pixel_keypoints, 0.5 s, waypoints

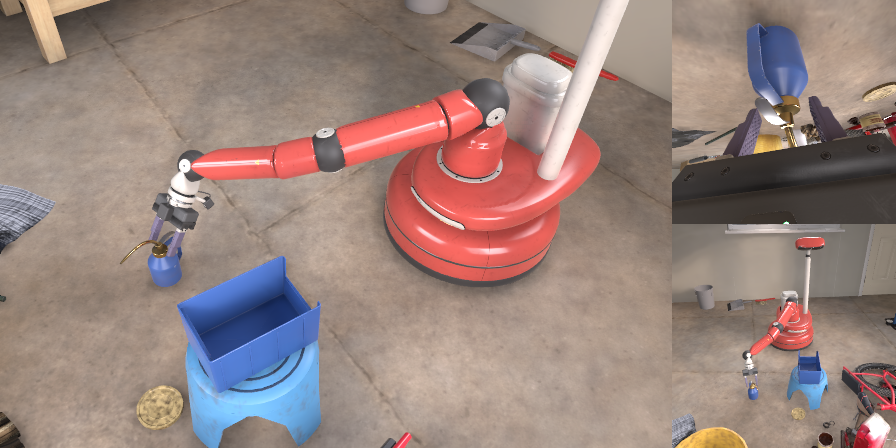R -441 53 1492, -41 88 24, 77 48 -42, 61. Camera 1252, 3 -69 -73

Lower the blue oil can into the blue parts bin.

R341474503316526501334547503
